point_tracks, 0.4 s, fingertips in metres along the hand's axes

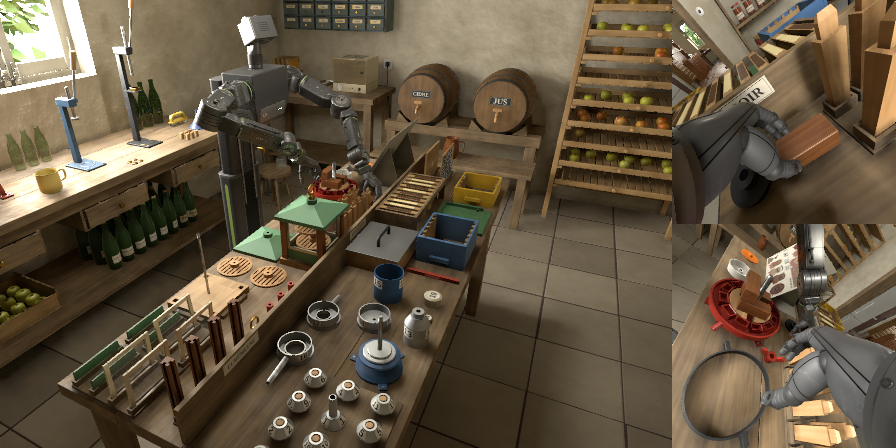R -107 -181 1874, 2 88 48, 81 -29 50, 55, tips 13 6 105, 20 73 105, 6 73 106, -9 34 56, -18 33 50. L 155 -108 2019, -9 95 31, -86 -23 46, 31, tips 12 -15 105, 20 -59 105, 6 -58 105, -8 -34 48, -18 -34 44. Base. Camera 907, -2 -88 -47
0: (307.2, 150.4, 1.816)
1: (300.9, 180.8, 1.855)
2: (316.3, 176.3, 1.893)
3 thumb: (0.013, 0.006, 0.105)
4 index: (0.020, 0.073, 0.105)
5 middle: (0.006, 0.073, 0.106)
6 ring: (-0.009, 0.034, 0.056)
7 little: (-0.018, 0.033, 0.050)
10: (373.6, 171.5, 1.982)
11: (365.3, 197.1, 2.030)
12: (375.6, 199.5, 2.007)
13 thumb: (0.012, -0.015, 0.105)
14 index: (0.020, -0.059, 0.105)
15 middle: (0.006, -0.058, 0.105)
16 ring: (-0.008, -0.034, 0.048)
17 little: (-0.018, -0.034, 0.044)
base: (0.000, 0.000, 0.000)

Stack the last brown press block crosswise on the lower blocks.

0: (307.2, 150.4, 1.816)
1: (300.9, 180.7, 1.855)
2: (316.3, 176.2, 1.893)
4 index: (0.020, 0.072, 0.105)
7 little: (-0.018, 0.033, 0.049)
10: (361.5, 155.1, 1.999)
11: (355.1, 181.4, 2.044)
12: (362.4, 182.8, 2.028)
13 thumb: (0.014, -0.038, 0.098)
14 index: (0.019, -0.048, 0.102)
15 middle: (0.005, -0.046, 0.100)
16 ring: (-0.008, -0.035, 0.047)
17 little: (-0.018, -0.035, 0.043)
